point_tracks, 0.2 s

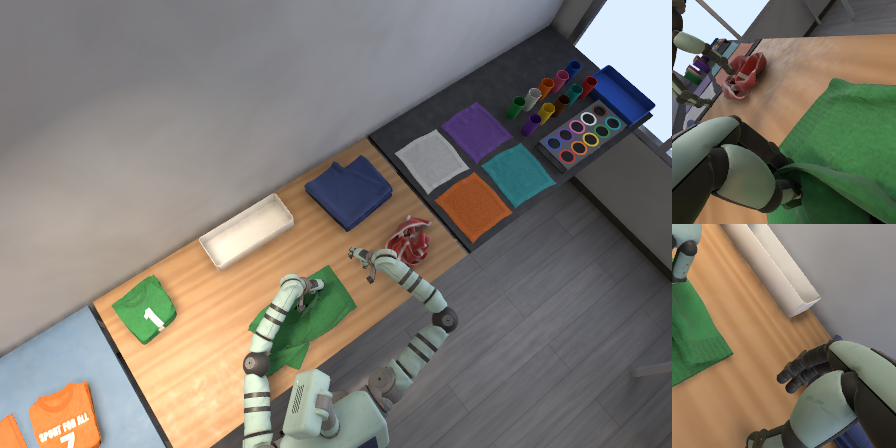R 87 147 1856, -5 39 92, -74 -63 23, 50, tips 13 8 105, 18 71 106, 4 70 105. L -77 262 1857, -6 39 92, -88 41 -23, 0, tips 12 -31 105, 18 -41 105, 3 -39 106. Base. Camera 2662, 5 -39 -92
0: (360.3, 249.9, 1.746)
1: (363.9, 266.3, 1.848)
2: (350.4, 254.7, 1.864)
3: (0.013, 0.008, 0.105)
4: (0.018, 0.071, 0.106)
5: (0.004, 0.070, 0.105)
10: (316.1, 281.4, 1.747)
11: (313.1, 291.1, 1.855)
12: (317.7, 288.9, 1.859)
13: (0.012, -0.031, 0.105)
14: (0.018, -0.041, 0.105)
15: (0.003, -0.039, 0.106)
base: (0.000, 0.000, 0.000)

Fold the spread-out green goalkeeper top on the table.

10: (317.0, 280.9, 1.750)
11: (313.8, 290.4, 1.858)
12: (318.5, 288.5, 1.862)
13: (0.018, -0.068, 0.082)
14: (0.015, -0.017, 0.090)
15: (0.005, -0.026, 0.097)
